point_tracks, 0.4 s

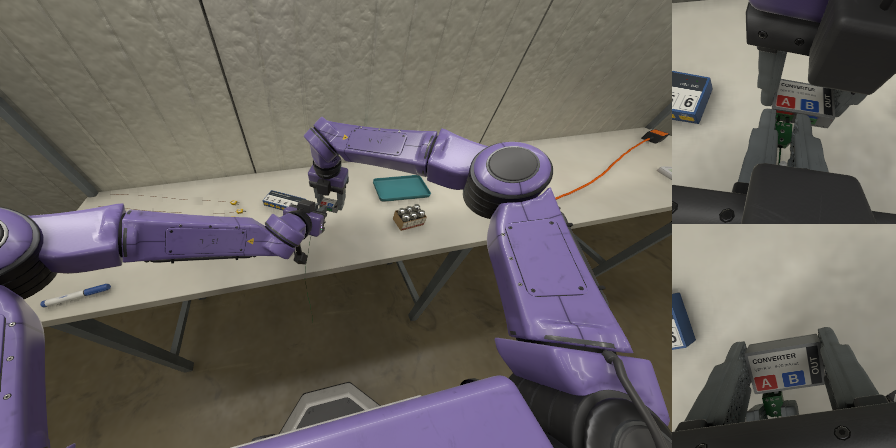R -15 -65 662, 4 57 82, 94 25 -22, 55. L -47 -39 631, 30 -31 90, 94 25 -23, 15. Camera 547, 0 -67 -75
0: (327.0, 170.0, 0.564)
1: (318.2, 198.0, 0.670)
2: (341.8, 203.8, 0.654)
10: (299.3, 222.0, 0.523)
11: (324.1, 210.6, 0.627)
12: (312.6, 207.7, 0.635)

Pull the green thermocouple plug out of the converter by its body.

0: (327.2, 169.6, 0.564)
1: (320.0, 197.9, 0.670)
2: (340.4, 203.0, 0.656)
10: (295.9, 226.9, 0.511)
11: (319.2, 214.0, 0.617)
12: (312.6, 212.2, 0.622)
